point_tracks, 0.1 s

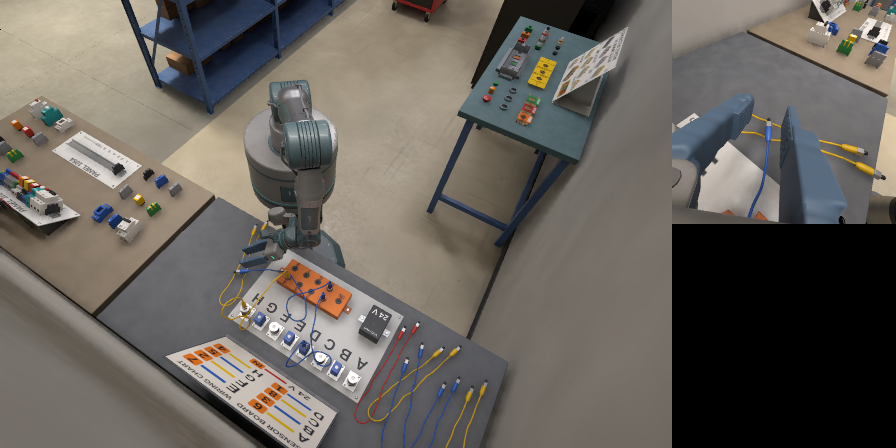R -300 94 1288, -87 27 41, 9 -74 67, 38. Base. Camera 1254, 5 -55 -84
0: (274.6, 242.0, 1.238)
1: (243.9, 257.8, 1.269)
2: (248.1, 244.3, 1.308)
base: (0.000, 0.000, 0.000)

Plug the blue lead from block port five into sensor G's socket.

0: (276.9, 242.7, 1.262)
1: (246.0, 260.3, 1.280)
2: (247.5, 246.2, 1.316)
